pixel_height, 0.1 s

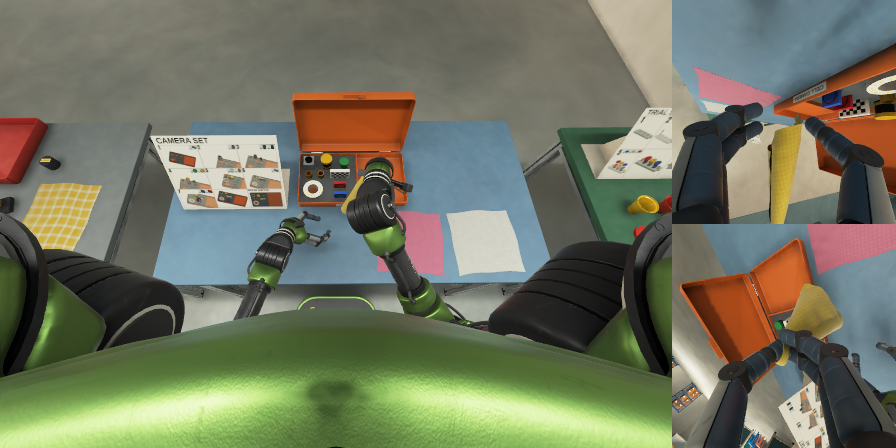R 104 607 376, 8 85 52, -25 52 -81, 0, tips 0 -4 146, 12 3 147, -12 6 148. L -51 819 309, 68 64 36, -47 0 88, 46, tips 0 32 145, 12 -31 147, -12 -31 147. Base. Head 0 69. Camera 953, 0 93 36, 100 0 0

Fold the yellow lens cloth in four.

R373176347501500501500t500515492i500489495m500486494 L320226134500500500499t500500500i500500500m500500500 B500500500 E500499
